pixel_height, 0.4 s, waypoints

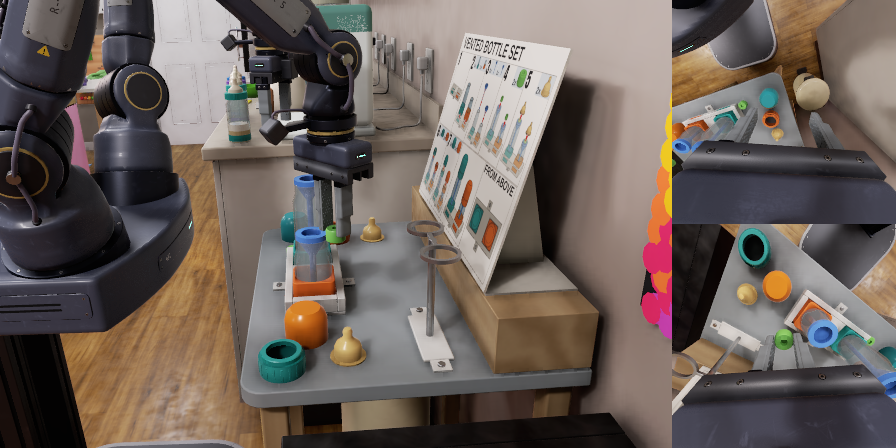R -12 282 733, 0 100 0, -66 0 75, 26. L -124 201 1114, 0 100 0, 34 0 94, 75. Base. Camera 432, -1 36 93, 100 3 0

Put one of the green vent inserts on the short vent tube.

R309207158500500500494 L276117232499500499500 B500500500
